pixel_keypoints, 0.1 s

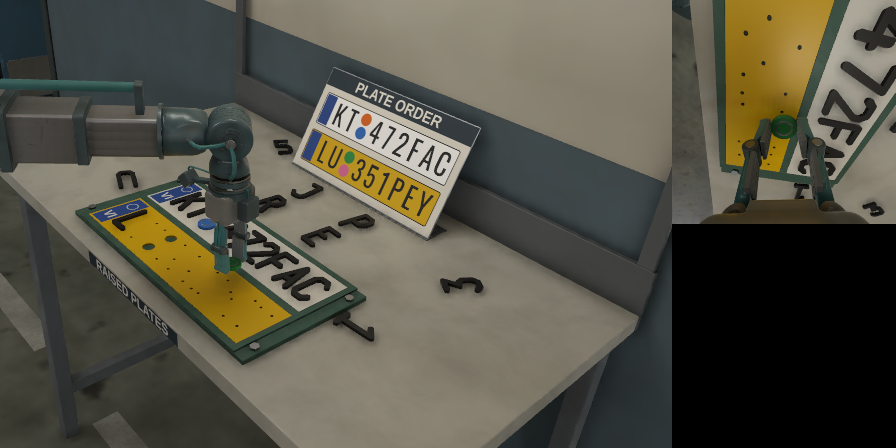R -177 57 1171, -7 86 51, 53 -40 75, 33. Camera 710, 7 -86 -51

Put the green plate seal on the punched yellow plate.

R364430539363524548370518527
